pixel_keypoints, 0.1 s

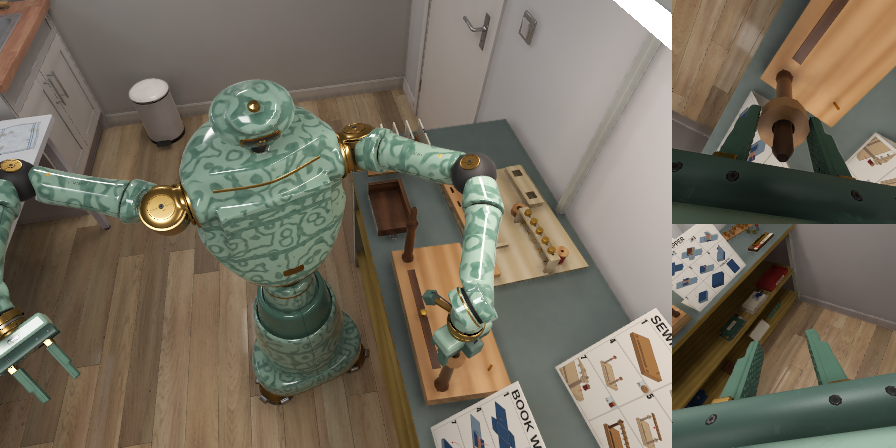R -496 286 797, 66 75 5, -66 61 -44, 46. L 252 276 955, 4 63 77, 87 -40 28, 49. Base. Camera 1173, -4 -62 -79

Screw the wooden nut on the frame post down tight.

R177663500 L627652502626682500605702501 B500500500
